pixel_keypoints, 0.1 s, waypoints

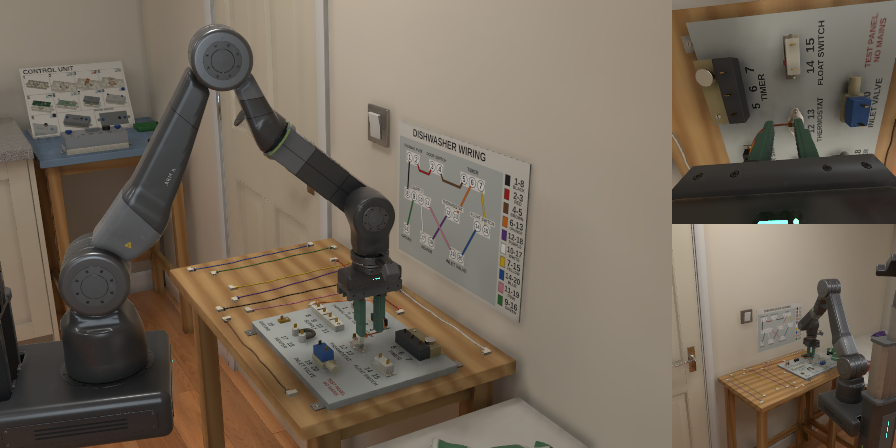R 62 191 1439, 1 94 33, -89 16 -43, 26. Base. Camera 723, -1 -94 -34

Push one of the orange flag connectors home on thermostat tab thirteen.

R525538513538626507517632509 B500499500
